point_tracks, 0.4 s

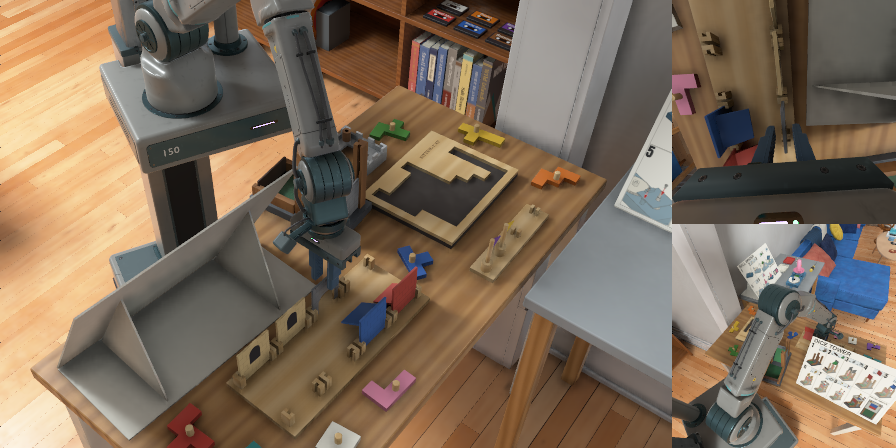R -19 89 1310, -1 71 70, -77 -45 45, 24. Base. Camera 1079, 1 -71 -71
0: (324.1, 224.9, 1.226)
1: (334.0, 281.9, 1.301)
2: (314.1, 269.3, 1.320)
base: (0.000, 0.000, 0.000)

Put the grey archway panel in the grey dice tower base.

0: (324.2, 224.8, 1.226)
1: (328.6, 278.4, 1.306)
2: (319.5, 272.6, 1.315)
